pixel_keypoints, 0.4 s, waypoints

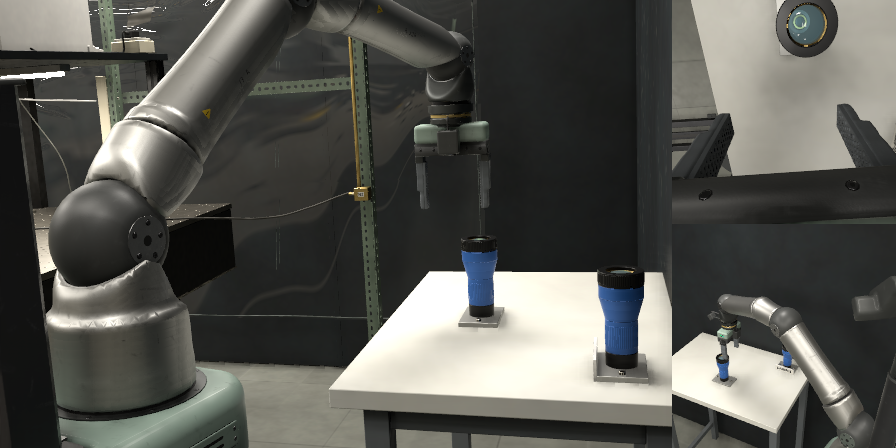R 188 -37 1355, 7 98 16, 96 -2 -29, 84. Base. Camera 410, -7 -98 -16

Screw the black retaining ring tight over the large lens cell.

done
